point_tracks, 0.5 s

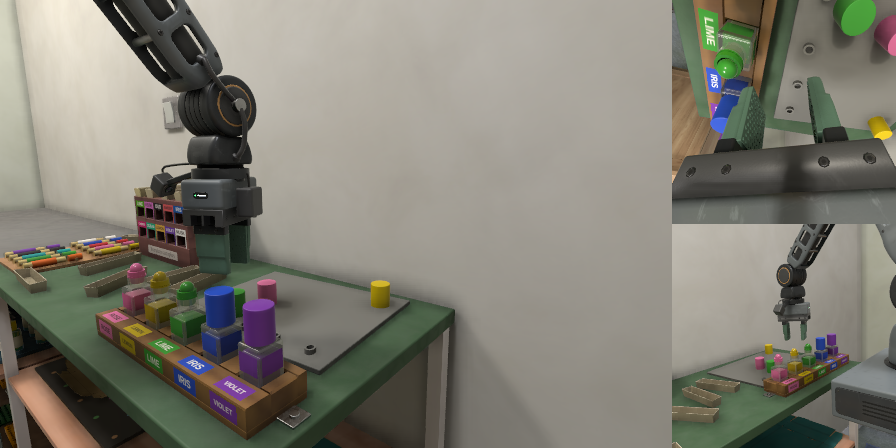R -143 45 497, 0 99 17, 22 -16 96, 42. Base. Camera 250, -1 -98 -18
0: (219.6, 164.1, 0.477)
1: (212.0, 263.9, 0.467)
2: (236.1, 251.9, 0.527)
base: (0.000, 0.000, 0.000)

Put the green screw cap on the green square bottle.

0: (226.1, 182.7, 0.546)
1: (240.7, 268.4, 0.543)
2: (221.5, 259.8, 0.589)
